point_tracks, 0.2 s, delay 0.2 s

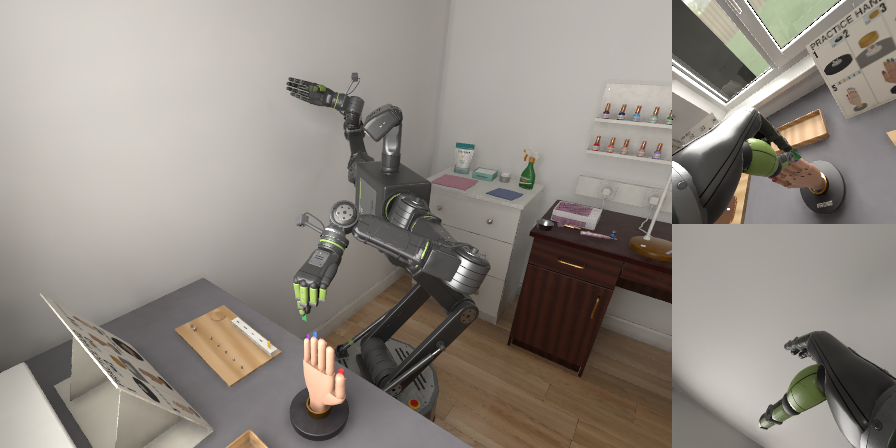R -132 -505 1372, -74 1 -67, -60 -46 66, 96, tips 15 -12 123, 21 106 124, 4 106 125, -13 107 122, -28 104 102. L -67 188 831, -11 96 26, 48 -18 86, 0, tips 15 -40 124, 17 -52 126, 7 -45 63, -10 -43 56, -22 -42 51. Base. Camera 789, 1 -91 -42
0: (323.7, 91.1, 1.452)
1: (307.3, 87.1, 1.334)
2: (290.1, 80.2, 1.410)
3: (0.015, -0.012, 0.123)
4: (0.021, 0.106, 0.124)
5: (0.004, 0.106, 0.125)
6: (-0.013, 0.107, 0.122)
7: (-0.028, 0.104, 0.102)
10: (309.8, 257.4, 0.800)
11: (306.9, 306.8, 0.840)
12: (301.9, 310.2, 0.823)
13: (0.015, -0.040, 0.124)
14: (0.017, -0.052, 0.126)
15: (0.007, -0.045, 0.063)
16: (-0.010, -0.043, 0.056)
17: (-0.022, -0.042, 0.051)
base: (0.000, 0.000, 0.000)

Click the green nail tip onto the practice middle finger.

0: (323.8, 91.0, 1.452)
1: (307.3, 87.1, 1.334)
2: (290.2, 80.2, 1.410)
10: (328.0, 266.0, 0.759)
11: (324.0, 317.8, 0.798)
12: (319.1, 321.6, 0.780)
13: (0.017, -0.049, 0.121)
14: (0.018, -0.042, 0.122)
17: (-0.021, -0.042, 0.051)
